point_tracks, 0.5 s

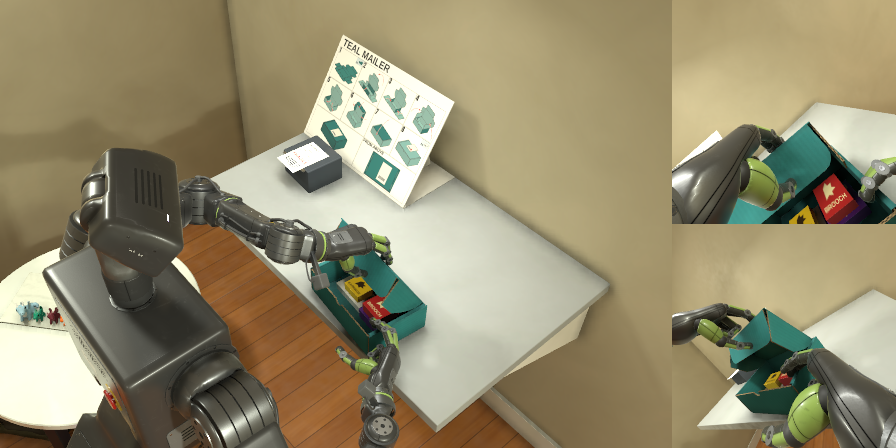R 46 233 1433, -57 -44 69, 79 -53 30, 76, tips 15 2 124, 24 91 125, 9 94 125, -9 40 66, -22 39 59. L 70 91 1443, 37 53 76, -83 56 1, 39, tips 15 -31 124, 24 -87 126, 6 -84 125, -10 -41 62, -21 -40 57. Base. Camera 2047, -1 -71 -70
0: (394.5, 371.8, 1.350)
1: (339.3, 350.9, 1.419)
2: (375.8, 323.6, 1.448)
3: (0.015, 0.002, 0.124)
4: (0.024, 0.091, 0.125)
5: (0.009, 0.094, 0.125)
6: (-0.009, 0.040, 0.066)
7: (-0.022, 0.039, 0.059)
10: (348.2, 237.3, 1.351)
11: (357.1, 275.3, 1.443)
12: (380.9, 259.3, 1.443)
13: (0.015, -0.031, 0.124)
14: (0.024, -0.087, 0.126)
15: (0.006, -0.084, 0.125)
16: (-0.010, -0.041, 0.062)
17: (-0.021, -0.040, 0.057)
base: (0.000, 0.000, 0.000)

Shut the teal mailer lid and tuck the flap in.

0: (394.9, 373.5, 1.353)
1: (340.1, 352.0, 1.422)
2: (375.6, 326.3, 1.452)
4: (0.024, 0.092, 0.126)
5: (0.001, 0.087, 0.125)
6: (-0.009, 0.040, 0.065)
10: (348.5, 238.5, 1.353)
11: (360.7, 274.0, 1.445)
12: (378.0, 262.4, 1.444)
13: (0.016, -0.034, 0.123)
14: (0.024, -0.084, 0.125)
15: (0.006, -0.081, 0.124)
